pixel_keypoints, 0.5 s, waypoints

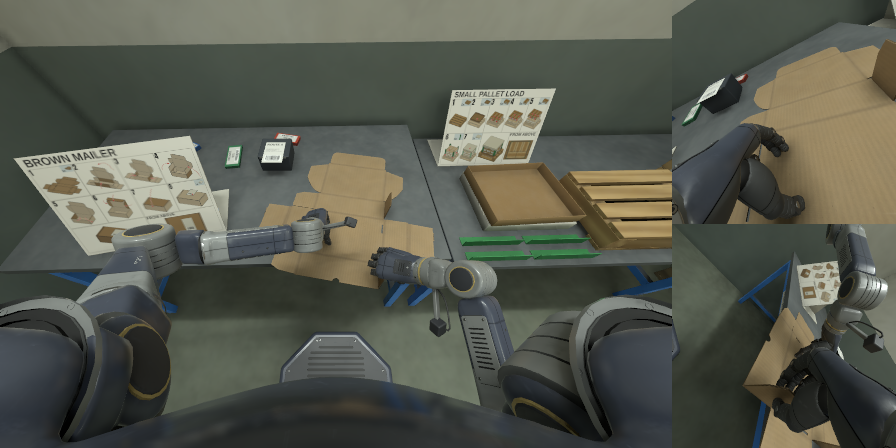R 133 132 615, 1 21 98, -97 -23 6, 13, tips 16 35 123, 21 63 124, 4 64 125, -12 65 121, -28 67 109. L -30 24 734, 19 48 86, 17 85 -51, 63, tips 15 -8 125, 24 -85 125, 6 -86 126, -9 -40 66, -21 -39 59. Base. Head 0 57. Camera 649, 0 -54 -84

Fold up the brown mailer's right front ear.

R558570501551571501542568500t500500501i500499501m500497500r500497500l500496500 L480486513492532509487496515t491503499i500499500m500502500r500500500l500500500 B500500500
